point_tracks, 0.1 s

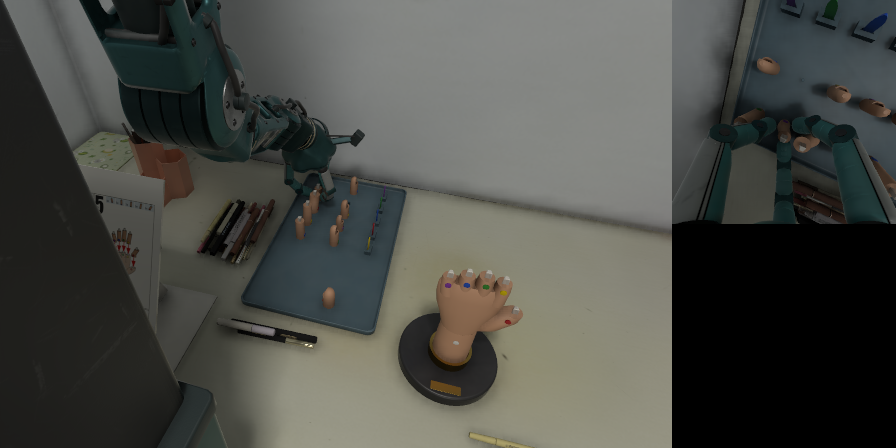R -37 -72 852, 12 58 80, -41 77 -49, 23, tips 0 -20 152, 18 10 152, -17 10 152. Base. Camera 553, 3 -74 -67
0: (306.6, 144.6, 0.756)
1: (321.6, 180.1, 0.863)
2: (312.4, 195.6, 0.842)
3: (0.000, -0.020, 0.152)
4: (0.018, 0.010, 0.152)
5: (-0.017, 0.010, 0.152)
base: (0.000, 0.000, 0.000)

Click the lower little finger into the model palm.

0: (306.6, 144.4, 0.756)
1: (321.2, 180.8, 0.862)
2: (312.9, 194.6, 0.843)
3: (0.000, -0.016, 0.152)
4: (0.014, 0.008, 0.152)
5: (-0.014, 0.008, 0.152)
